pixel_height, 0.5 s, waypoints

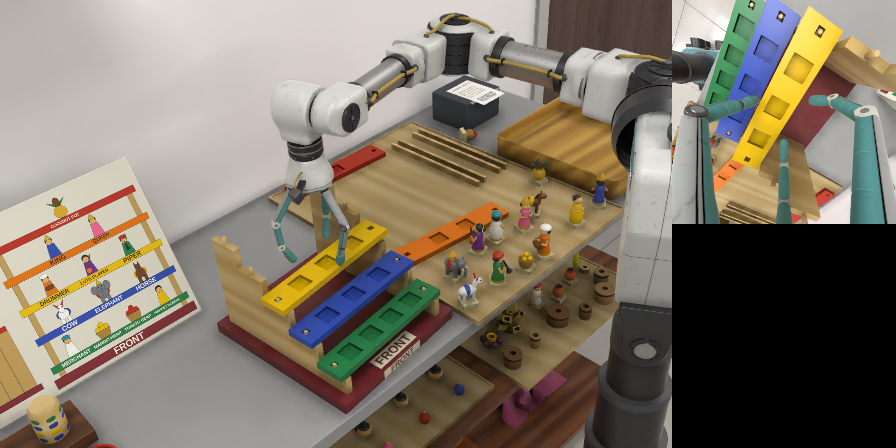R -109 850 1132, 0 100 -1, -73 1 68, 87, tips 0 -49 199, 43 25 200, -43 25 200. Base. Camera 1028, -5 57 82, 100 9 0

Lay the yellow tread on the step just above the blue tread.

R356234176497500504501t500500500i500500500m499500500 B500500500
